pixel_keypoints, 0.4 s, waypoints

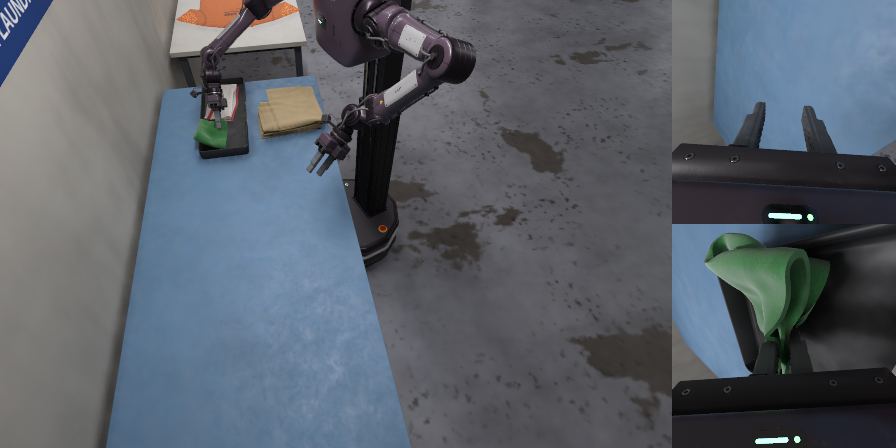R -500 -419 1636, 11 98 16, -9 -15 98, 11. L -66 -174 1233, -59 73 33, 59 12 80, 40. Base. Camera 1105, 0 -60 -80

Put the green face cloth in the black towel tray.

R380310501385353504385354497 L501374500 B500500500
